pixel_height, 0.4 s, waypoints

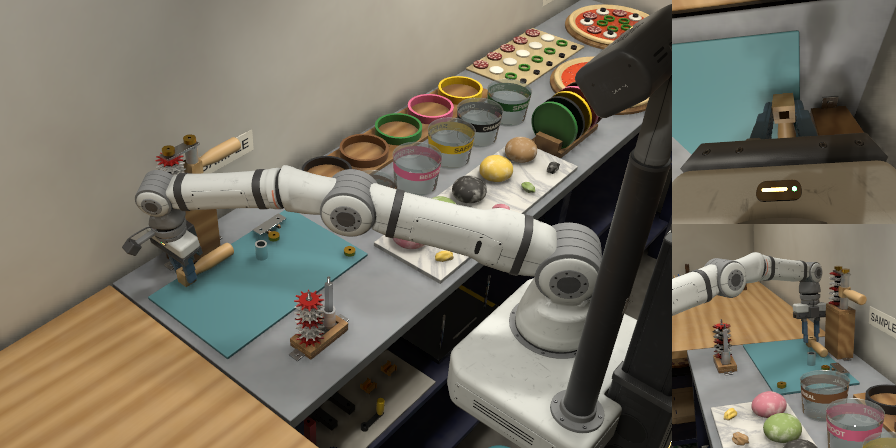R -310 1156 1275, 11 99 10, -74 1 68, 28. Base. Camera 1190, 0 63 78, 100 0 0

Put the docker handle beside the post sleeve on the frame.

R184248101500500500491 B500500500
